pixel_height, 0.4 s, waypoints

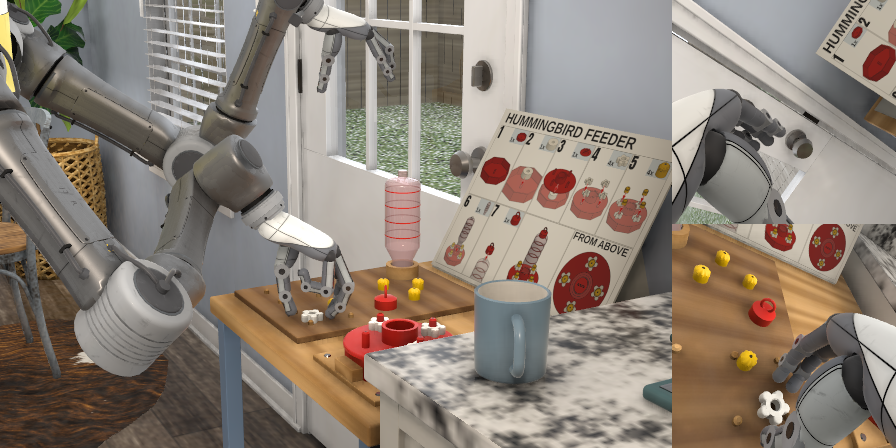R -41 476 1378, 0 100 0, 100 0 -9, 42, tips 14 21 134, 26 80 135, 7 79 136, -11 44 71. L 33 196 1785, 12 95 30, -97 18 -18, 104, tips 9 10 133, 25 -112 135, 6 -113 135, -11 -113 131. Base. Camera 508, 0 25 97, 100 1 0

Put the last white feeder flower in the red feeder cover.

R311309025500500500485t501508500i500492500m500491500r499500499 L355079312
